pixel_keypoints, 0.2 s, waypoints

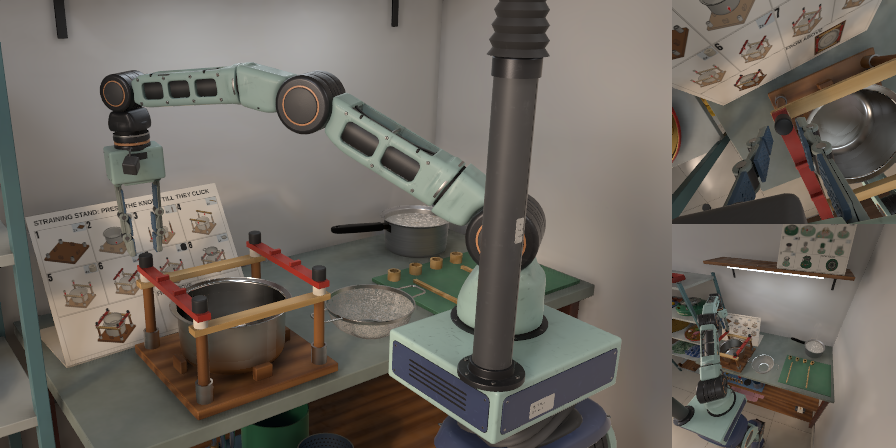R -359 33 1348, 3 95 32, 89 -17 42, 36. Base. Camera 1551, 1 -95 -32

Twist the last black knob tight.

R301432500303526506314523495
